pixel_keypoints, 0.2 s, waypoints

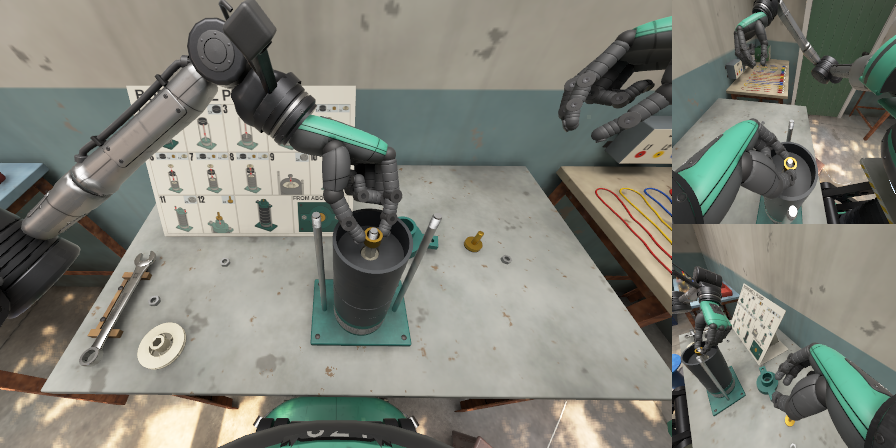R 292 -116 298, -45 77 46, -57 -64 52, 16, tips 16 31 124, 24 62 126, 6 63 125, -10 40 66, -21 39 60. L 42 5 296, 21 96 20, -94 26 -21, 8, tips 15 -30 124, 16 -60 125, 7 -45 63, -10 -43 56, -22 -42 51. Base. Head 0 45. Camera 473, 0 -63 -78

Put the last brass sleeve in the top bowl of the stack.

R860169499766359503737340495t500500500i500500500m500501500r500500500l500500500 L514350518527513520542506514t501493498i501507498m500500500r500500500l501501501 B500500500 E500500
